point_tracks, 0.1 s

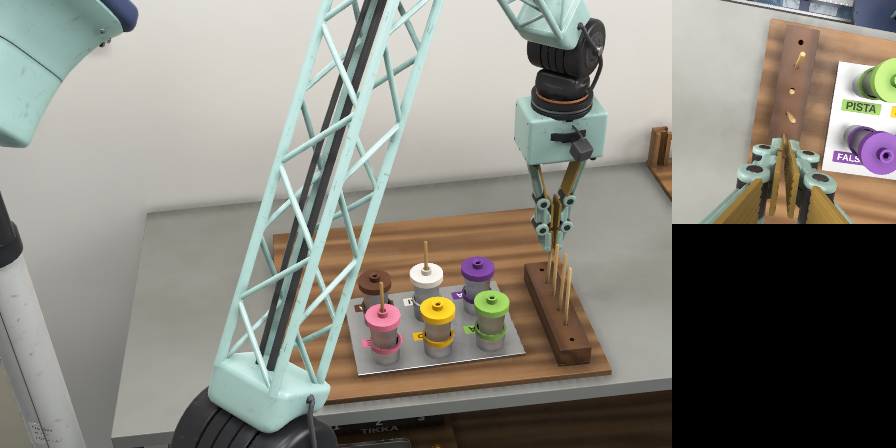R 351 18 1516, 7 82 57, -99 12 -5, 4. Base. Camera 1047, -7 -82 -57
0: (554.8, 172.0, 1.447)
1: (556.8, 233.4, 1.516)
2: (542.7, 235.2, 1.515)
base: (0.000, 0.000, 0.000)

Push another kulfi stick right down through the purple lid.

0: (555.6, 158.2, 1.433)
1: (556.8, 221.0, 1.502)
2: (544.7, 222.5, 1.501)
